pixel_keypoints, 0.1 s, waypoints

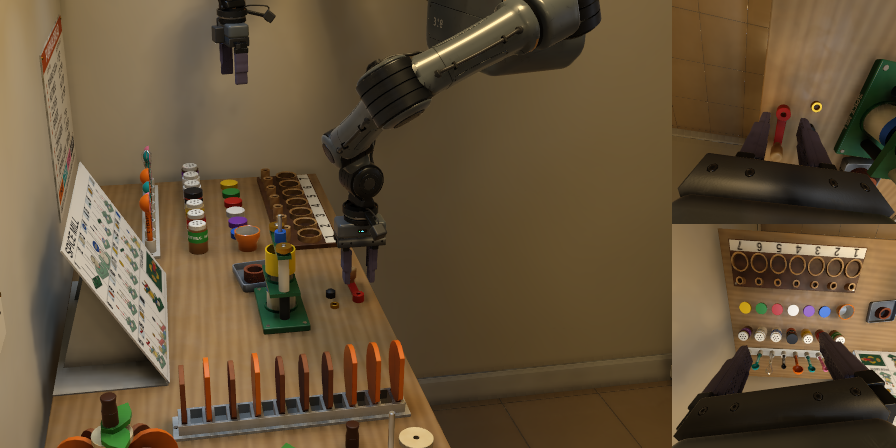R -240 -353 2123, -1 92 40, 41 37 -83, 94. L 45 102 1802, -1 92 40, -98 6 -18, 39. Base. Camera 868, 1 -92 -40

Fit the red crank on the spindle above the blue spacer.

L523493500507576500536573500
